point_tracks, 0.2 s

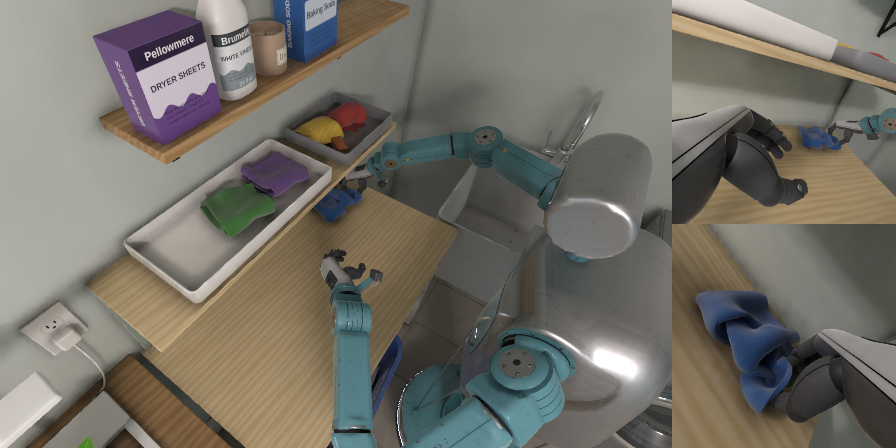R 60 -111 1319, -6 65 76, -94 -29 17, 13, tips 16 37 121, 21 63 123, 4 67 124. L 38 92 901, 47 -16 87, 83 43 -36, 41, tips 15 -19 124, 21 -75 126, 4 -75 125. Base. Camera 1787, 3 -66 -75
0: (355.2, 167.0, 1.228)
1: (356.0, 193.6, 1.316)
2: (347.4, 191.1, 1.322)
3: (0.016, 0.037, 0.121)
4: (0.021, 0.063, 0.123)
5: (0.004, 0.067, 0.124)
10: (326.6, 274.0, 0.796)
11: (360.6, 266.1, 0.890)
12: (340.0, 254.5, 0.912)
13: (0.015, -0.019, 0.124)
14: (0.021, -0.075, 0.126)
15: (0.004, -0.075, 0.125)
base: (0.000, 0.000, 0.000)

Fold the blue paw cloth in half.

0: (355.3, 167.5, 1.231)
1: (357.5, 194.5, 1.318)
2: (346.2, 191.2, 1.325)
3: (0.015, 0.028, 0.124)
4: (0.021, 0.067, 0.125)
5: (0.004, 0.067, 0.125)
10: (326.6, 273.9, 0.797)
11: (360.6, 266.1, 0.890)
12: (339.8, 254.4, 0.912)
14: (0.021, -0.074, 0.126)
15: (0.004, -0.074, 0.125)
